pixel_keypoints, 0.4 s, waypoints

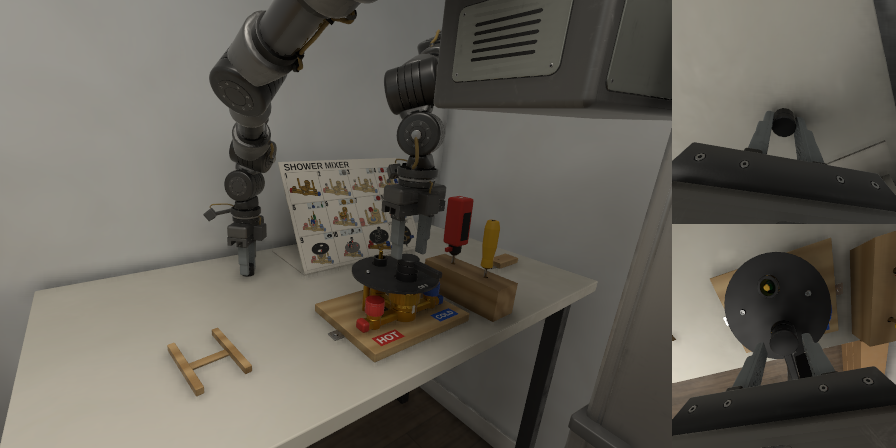R 136 47 669, -4 96 29, 85 -12 52, 50. L -218 106 890, -4 96 29, 18 -28 94, 29. Base. Camera 386, 4 -96 -29

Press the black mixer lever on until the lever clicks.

R577455507556554507584545506 L410493500415558495408567505 B500500500
